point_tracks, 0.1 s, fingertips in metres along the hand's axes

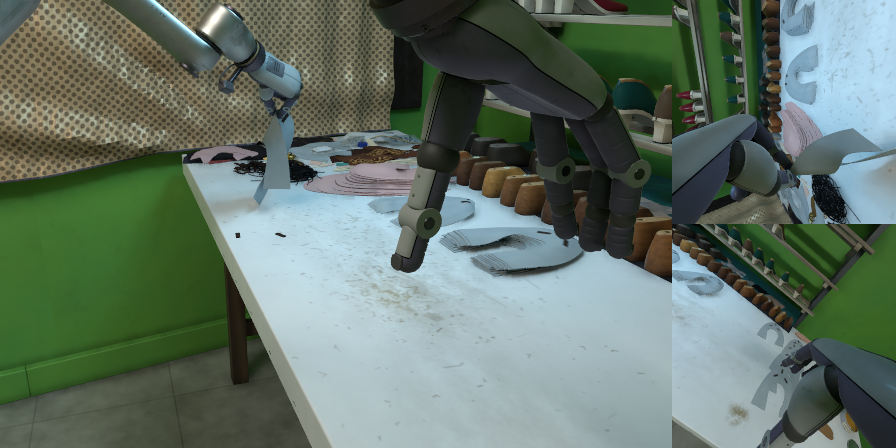R 103 8 393, 0 94 33, 93 -12 34, 106, tips 16 -12 136, 28 115 137, 6 116 138, -18 116 134. L -124 -245 1351, -14 39 91, -99 -12 -10, 0, tips 18 -42 138, 23 -56 138, 5 -32 82, -11 -28 70. Camera 435, 0 -94 -33
0: (518.0, 36.7, 0.353)
1: (409.7, 249.0, 0.372)
2: (578.4, 223.8, 0.415)
3 thumb: (0.016, -0.012, 0.136)
4 index: (0.028, 0.115, 0.137)
5 middle: (0.006, 0.116, 0.138)
6 ring: (-0.018, 0.116, 0.134)
10: (280.7, 76.1, 1.242)
11: (272.7, 109.0, 1.350)
12: (281.9, 110.3, 1.352)
13 thumb: (0.018, -0.042, 0.138)
14 index: (0.023, -0.056, 0.138)
15 middle: (0.005, -0.032, 0.082)
16 ring: (-0.011, -0.028, 0.070)

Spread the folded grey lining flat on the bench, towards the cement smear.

0: (517.3, 36.7, 0.353)
1: (409.1, 249.1, 0.371)
2: (577.9, 223.9, 0.415)
10: (276.0, 69.9, 1.191)
11: (270.7, 102.7, 1.302)
12: (280.4, 104.0, 1.303)
13 thumb: (0.018, -0.061, 0.132)
14 index: (0.021, -0.040, 0.132)
15 middle: (0.005, -0.032, 0.079)
